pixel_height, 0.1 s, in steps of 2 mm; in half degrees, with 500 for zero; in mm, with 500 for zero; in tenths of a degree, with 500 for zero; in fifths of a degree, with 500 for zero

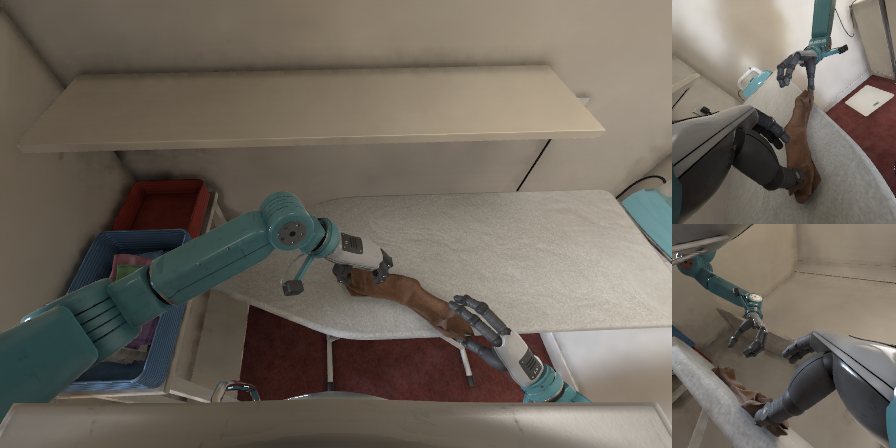R 231 563 176, -62 41 67, -27 -91 31, 88, tips 15 -4 124, 21 99 125, 4 98 125. L 50 535 253, 9 100 1, -99 9 -8, 44, tips 15 -18 124, 21 -76 125, 4 -76 125. Base. Head 0 54. Camera 1503, 0 81 58, 100 0 0

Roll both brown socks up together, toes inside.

R459323470500500500501t500500500i500499500m500500500 L361277484t500500500i500500500m500500500 B500500500
